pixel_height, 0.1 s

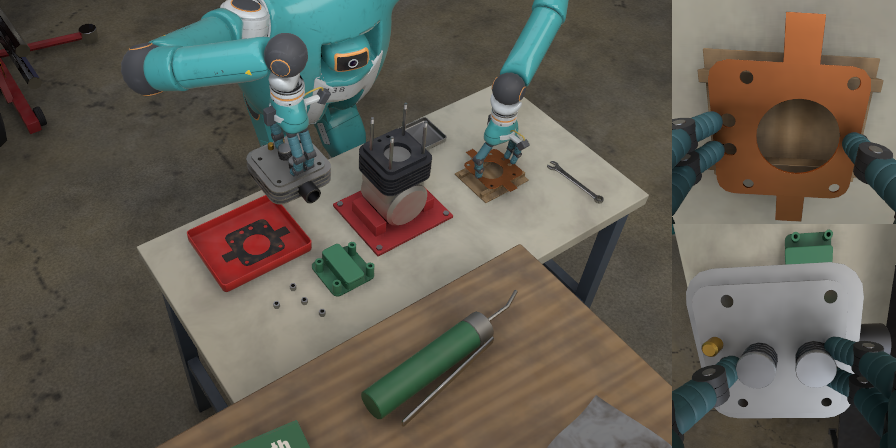R -93 1001 1058, -3 100 5, 55 5 -84, 56, tips 0 -38 145, 12 36 147, -12 35 147. L 383 1328 1367, 2 100 0, -84 1 -55, 85, tips 0 51 145, 12 -51 147, -12 -51 147. Base. Camera 1374, 0 75 66, 100 1 0

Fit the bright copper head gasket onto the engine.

R288152378500500500485t500527492i500477494m500479495 L495153083500497501485t500472497i500521499m500522499 B500500500
